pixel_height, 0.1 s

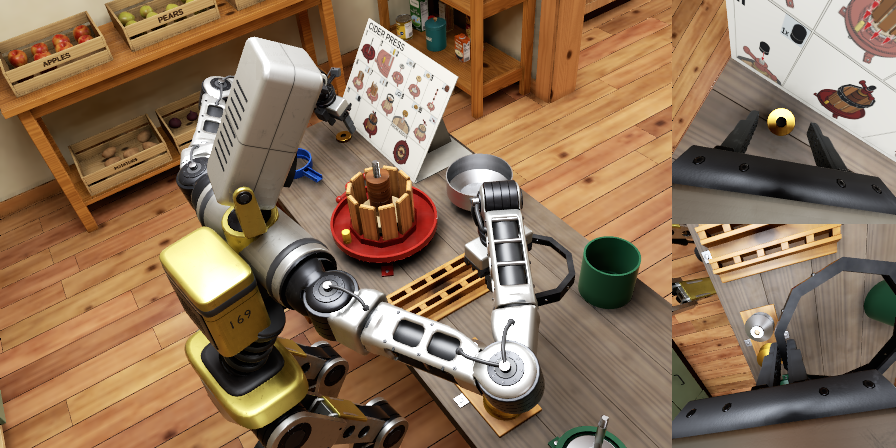R 152 936 765, 0 100 0, 87 0 49, 10. L -154 1089 1534, 23 94 26, 75 0 -66, 68. Base. Camera 1139, -11 69 71, 99 16 0

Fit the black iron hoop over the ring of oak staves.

R471263221501500500490 L341124051
